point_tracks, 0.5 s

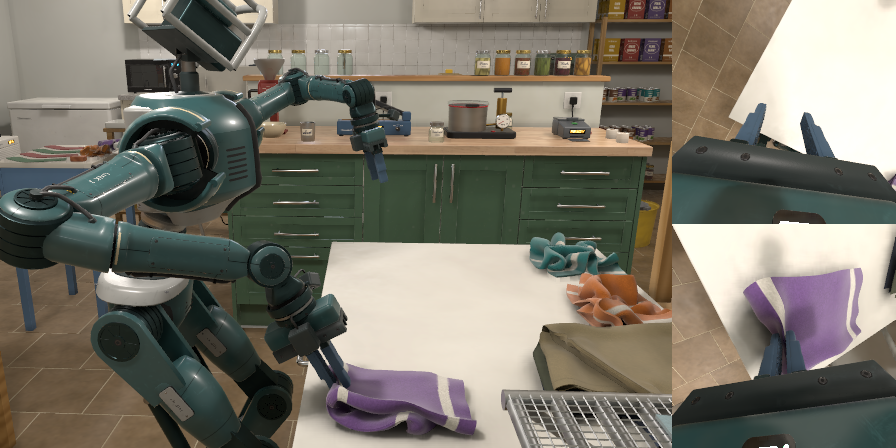R 3 232 904, 48 85 22, 87 -46 -17, 8. L 107 -119 1522, 25 93 26, 28 18 -94, 49. Base. Camera 1312, 0 -96 -28
0: (296.9, 313.7, 0.878)
1: (329.1, 383.7, 0.907)
2: (345.7, 375.9, 0.902)
10: (366.2, 128.2, 1.492)
11: (382.8, 176.6, 1.490)
12: (373.1, 173.6, 1.555)
base: (0.000, 0.000, 0.000)

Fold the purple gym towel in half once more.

0: (292.3, 315.9, 0.879)
1: (316.2, 389.8, 0.910)
2: (350.5, 373.4, 0.900)
10: (366.2, 128.3, 1.491)
11: (382.8, 176.7, 1.490)
12: (373.1, 173.7, 1.555)
